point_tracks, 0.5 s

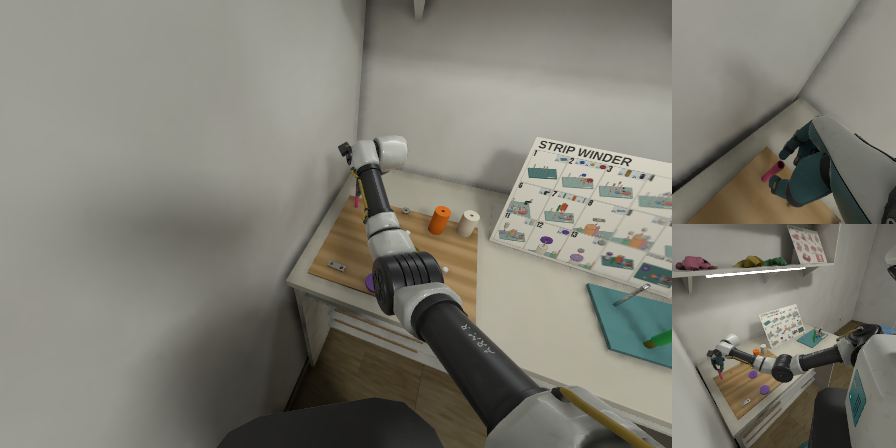R 71 -112 812, -21 67 71, 4 -72 69, 13, tips 15 27 124, 15 66 126, 7 44 74, -10 40 66, -21 39 59. Base. Head -8 43. Camera 598, 1 -69 -72
0: (369.7, 153.9, 0.726)
1: (357.9, 190.4, 0.800)
2: (357.7, 183.8, 0.823)
3: (0.015, 0.027, 0.124)
4: (0.015, 0.066, 0.126)
5: (0.007, 0.044, 0.074)
6: (-0.010, 0.040, 0.066)
7: (-0.021, 0.039, 0.059)
base: (0.000, 0.000, 0.000)
head: (-0.141, 0.752)

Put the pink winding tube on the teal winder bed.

0: (369.7, 154.1, 0.726)
1: (357.8, 189.7, 0.803)
2: (357.7, 184.6, 0.820)
3: (0.015, 0.032, 0.124)
4: (0.015, 0.060, 0.126)
